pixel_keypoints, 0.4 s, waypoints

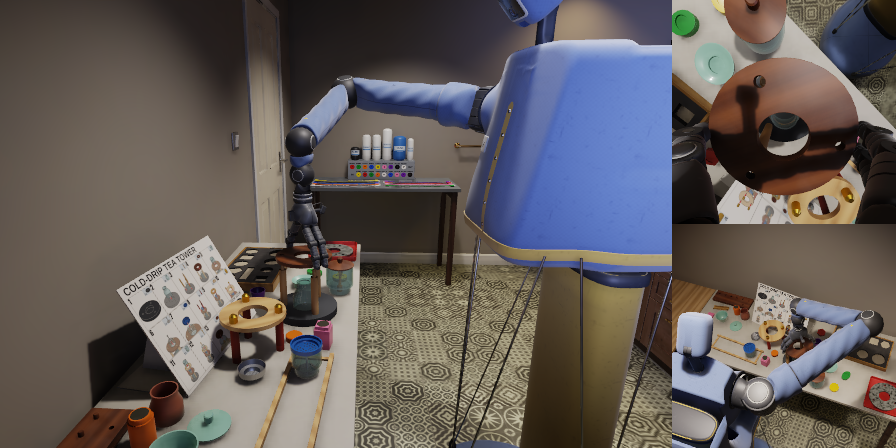R -102 100 1338, 1 96 27, 56 22 -80, 152, tips 0 -101 170, 15 99 172, -15 100 171. Base. Camera 661, -1 -96 -27

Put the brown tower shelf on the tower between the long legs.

R467494501455536501482560501t500516507i500487505m500488505 B500500500
